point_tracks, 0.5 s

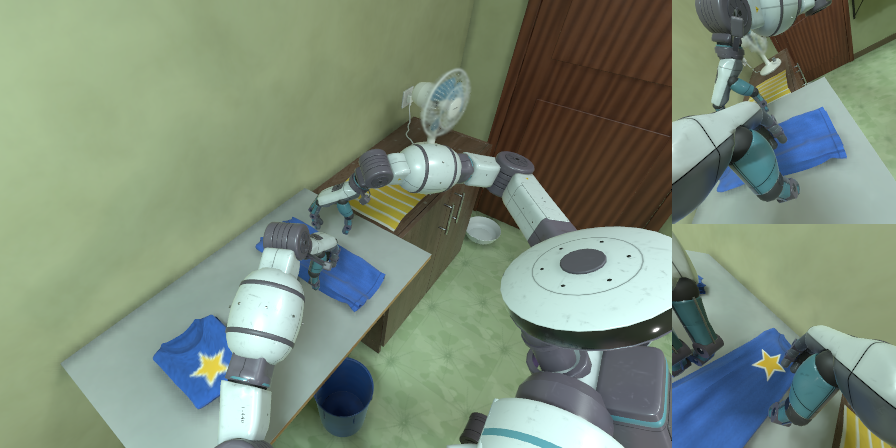R -13 6 1244, -2 77 64, -95 -22 23, 67, tips 21 14 153, 30 102 154, 6 102 154. L -35 132 1098, 1 73 68, -43 62 -65, 68, tips 22 -14 153, 30 -102 154, 6 -102 154. Camera 970, 0 -73 -69
0: (331.6, 193.7, 1.167)
1: (344.3, 228.3, 1.234)
2: (317.8, 221.9, 1.254)
3: (0.021, 0.014, 0.153)
4: (0.030, 0.102, 0.154)
5: (0.006, 0.102, 0.154)
10: (320.6, 240.7, 1.016)
11: (314.8, 282.8, 1.069)
12: (329.4, 260.3, 1.127)
13: (0.022, -0.014, 0.153)
14: (0.030, -0.102, 0.154)
15: (0.006, -0.102, 0.154)

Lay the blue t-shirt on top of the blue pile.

0: (331.6, 198.5, 1.179)
1: (344.3, 232.5, 1.246)
2: (317.8, 226.1, 1.266)
10: (308.9, 234.4, 1.048)
11: (308.4, 276.5, 1.100)
12: (314.7, 252.7, 1.163)
14: (0.029, -0.102, 0.154)
15: (0.006, -0.101, 0.155)
